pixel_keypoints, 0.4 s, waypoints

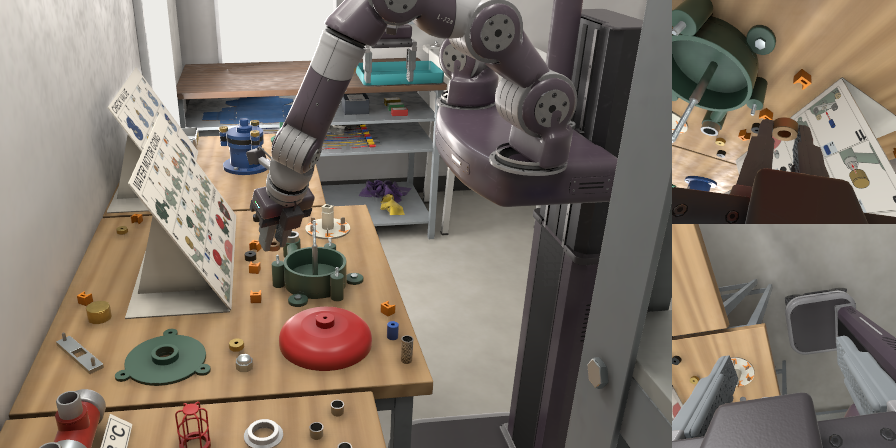R 128 -359 1640, 0 90 44, 99 -7 13, 94. L -113 28 1213, -23 66 72, -85 22 -48, 21. Base. Camera 1545, -1 -90 -43

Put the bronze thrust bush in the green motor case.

R553203500529280500574278500 L479400539465470545476467534 B500500500
